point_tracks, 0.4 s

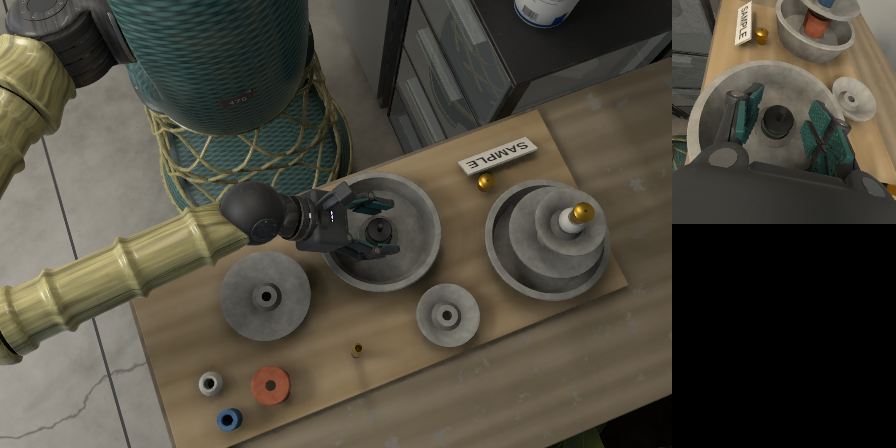R 68 8 953, 77 10 62, 9 96 -26, 60. Camera 1800, 0 -26 -97
0: (317.5, 220.4, 0.878)
1: (375.1, 203.7, 0.964)
2: (380.7, 252.8, 0.943)

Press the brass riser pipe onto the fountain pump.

0: (296.7, 223.8, 0.833)
1: (357.7, 221.1, 0.924)
2: (350.9, 271.3, 0.904)
